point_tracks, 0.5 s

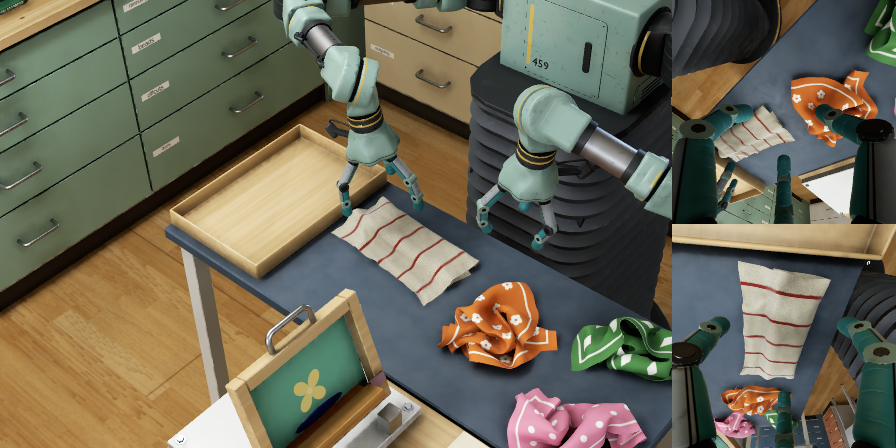R 87 -55 1901, 23 76 60, 91 -39 14, 130, tips 0 -73 147, 63 37 147, -63 36 147. L 295 0 1751, -5 68 73, 60 61 -52, 79, tips 0 48 147, 41 -24 147, -41 -24 146. Base. Camera 1324, -5 -75 -66
0: (369.5, 137.0, 1.829)
1: (345.5, 208.5, 1.891)
2: (422.2, 176.0, 1.912)
3: (0.000, -0.073, 0.147)
4: (0.063, 0.037, 0.147)
5: (-0.063, 0.036, 0.147)
10: (529.8, 170.1, 1.663)
11: (537.4, 241.6, 1.725)
12: (495.2, 204.7, 1.777)
13: (0.000, 0.048, 0.147)
14: (0.041, -0.024, 0.147)
15: (-0.041, -0.024, 0.146)
base: (0.000, 0.000, 0.000)

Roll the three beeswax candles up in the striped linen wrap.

0: (396.7, 146.0, 1.825)
1: (368.8, 219.0, 1.876)
2: (437.2, 182.6, 1.928)
5: (-0.063, 0.037, 0.147)
10: (529.8, 170.1, 1.663)
11: (537.5, 241.8, 1.725)
12: (495.1, 204.5, 1.777)
14: (0.042, -0.024, 0.147)
15: (-0.042, -0.024, 0.146)
